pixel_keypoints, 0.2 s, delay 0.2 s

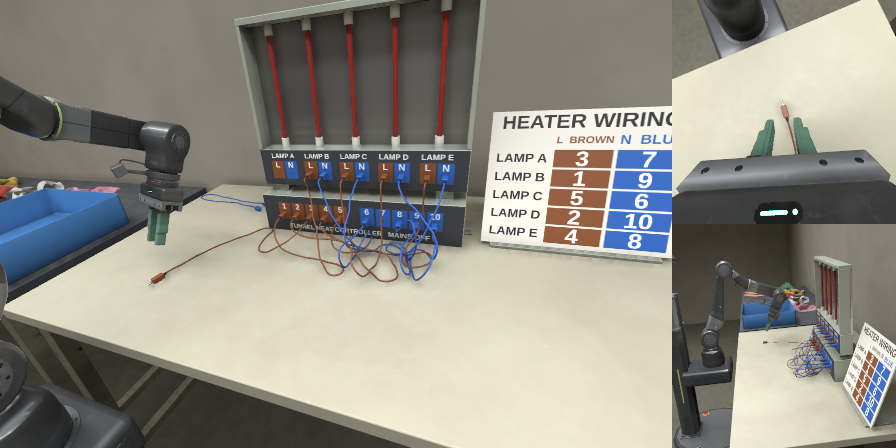R -414 32 744, -18 98 12, -79 -21 58, 27. Base. Camera 430, -9 -89 -45

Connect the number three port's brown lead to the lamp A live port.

R326445502325526502315519501 B500500500
